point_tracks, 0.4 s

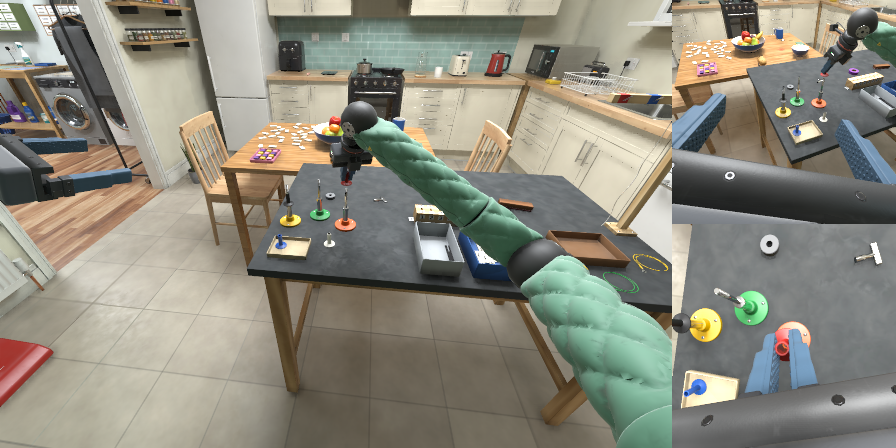R 32 -145 850, -11 48 87, 97 -14 20, 11. L -370 -100 438, 47 -29 83, 83 47 -30, 110. Camera 552, 0 -82 -57
0: (352.0, 146.8, 0.746)
1: (340.6, 175.6, 0.847)
2: (350.6, 174.5, 0.853)
10: (-19.5, 169.4, 0.338)
11: (122.6, 176.5, 0.418)
12: (74.7, 143.2, 0.458)

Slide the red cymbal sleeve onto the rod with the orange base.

0: (351.8, 150.3, 0.751)
1: (341.1, 178.4, 0.853)
2: (349.8, 177.5, 0.859)
10: (-19.7, 169.4, 0.338)
11: (122.5, 176.5, 0.418)
12: (74.7, 143.2, 0.458)
